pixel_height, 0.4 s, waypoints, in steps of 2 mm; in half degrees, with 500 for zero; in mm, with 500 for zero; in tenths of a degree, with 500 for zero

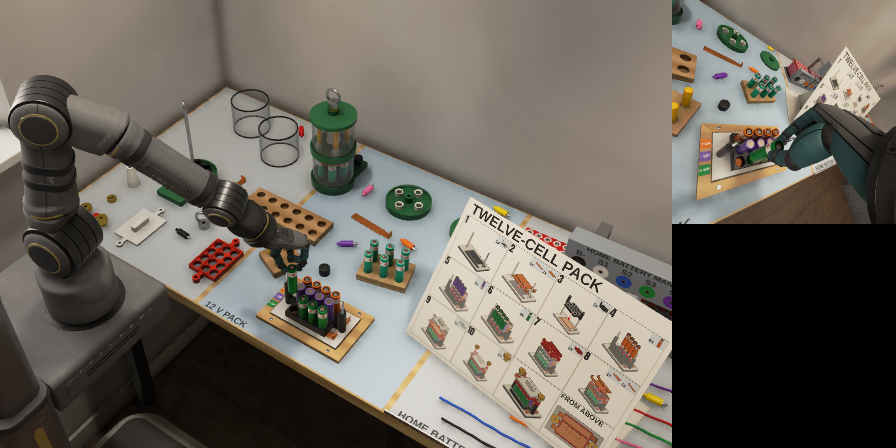R -78 1060 987, 0 100 0, 98 0 18, 6, tips 13 26 105, 13 52 105, 6 37 53. Base. Camera 2029, 0 69 72, 100 0 0

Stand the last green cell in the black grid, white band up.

R291277469500500500494t501509498i501491498m500500500
